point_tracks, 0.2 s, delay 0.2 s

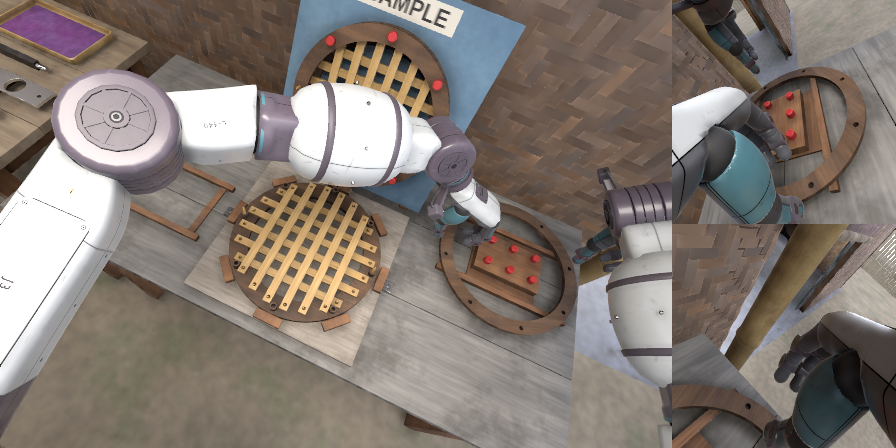R 575 79 743, -11 48 87, 99 12 6, 45, tips 22 25 153, 34 90 154, 9 91 154. L 261 22 734, -11 48 87, -99 -17 -3, 45, tips 21 -25 153, 30 -91 154, 6 -91 155. Base. Camera 729, 13 -47 -87
0: (645.0, 234.7, 0.638)
1: (581.2, 257.2, 0.741)
2: (609.1, 260.7, 0.745)
3: (0.022, 0.025, 0.153)
4: (0.034, 0.090, 0.154)
5: (0.009, 0.091, 0.154)
10: (481.0, 204.3, 0.630)
11: (439.7, 230.7, 0.733)
12: (468.8, 235.7, 0.735)
13: (0.021, -0.025, 0.153)
14: (0.030, -0.091, 0.154)
15: (0.006, -0.091, 0.155)
base: (0.000, 0.000, 0.000)

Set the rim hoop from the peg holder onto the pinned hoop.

0: (645.4, 232.3, 0.647)
1: (582.6, 254.2, 0.751)
2: (610.9, 258.6, 0.752)
3: (0.022, 0.025, 0.154)
4: (0.034, 0.090, 0.155)
10: (486.3, 205.5, 0.630)
11: (444.5, 231.3, 0.735)
12: (473.5, 236.0, 0.736)
14: (0.030, -0.090, 0.154)
